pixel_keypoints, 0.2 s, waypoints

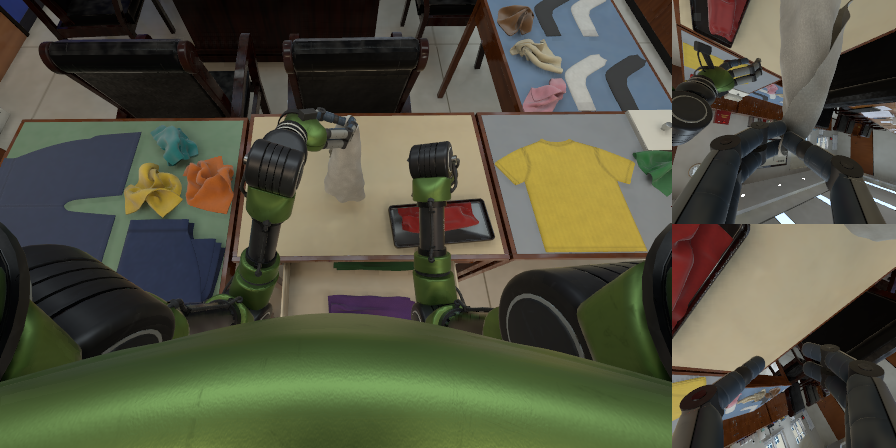R 251 -170 776, 0 -36 93, -82 -53 -21, 40, tips 0 -29 145, 12 28 147, -12 28 146. L 21 -211 575, 70 -34 62, -63 -71 31, 0, tips 0 6 142, 12 -6 145, -12 -7 145. Base. Head 0 69. Camera 1638, 0 -36 -93

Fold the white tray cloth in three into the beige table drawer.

R601421500593418499579402501t500500500i500500500m500500500 L462369525501352525509363522t500494497i500506498m500507497 B500500500
